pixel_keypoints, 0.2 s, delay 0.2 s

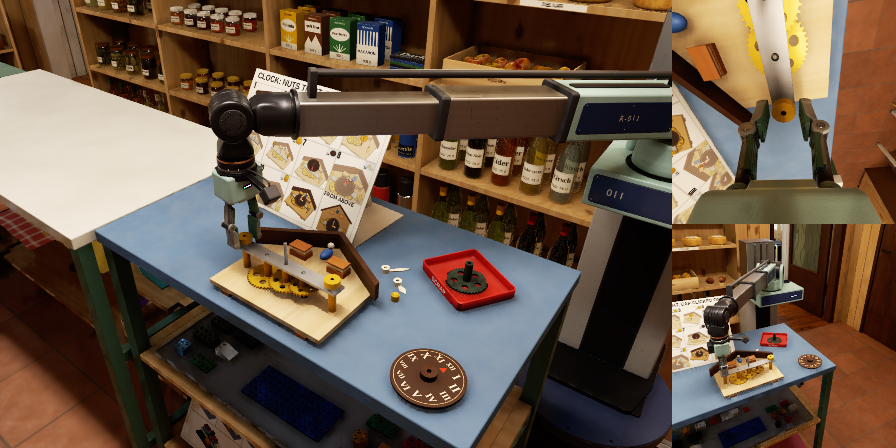R -168 20 971, 0 85 53, -70 38 -61, 35. Base. Camera 621, 0 -85 -53

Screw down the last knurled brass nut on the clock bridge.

R402427500410506500407524500
